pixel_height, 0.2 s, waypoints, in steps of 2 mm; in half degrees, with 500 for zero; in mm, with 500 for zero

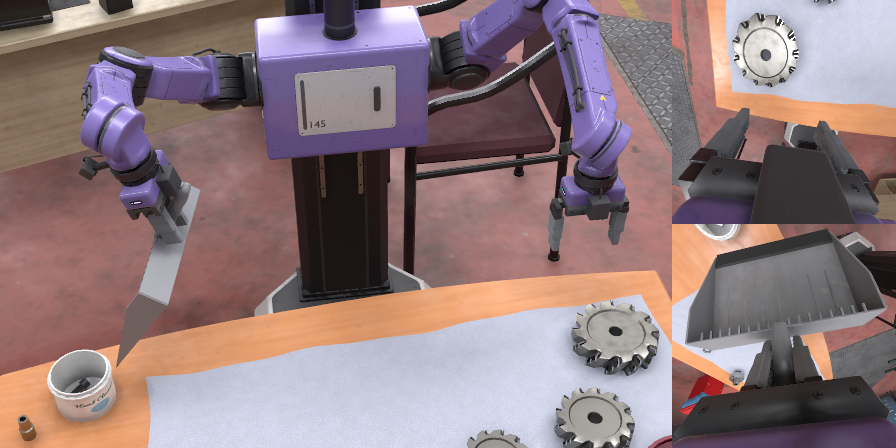R -287 960 1117, 26 96 8, 11 -11 99, 26. L 384 1100 1222, 0 100 0, -99 0 -11, 94. Camera 2031, -2 65 76, 100 4 0

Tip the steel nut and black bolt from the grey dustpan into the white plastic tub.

R240239516498482534490 L583237465500500500500
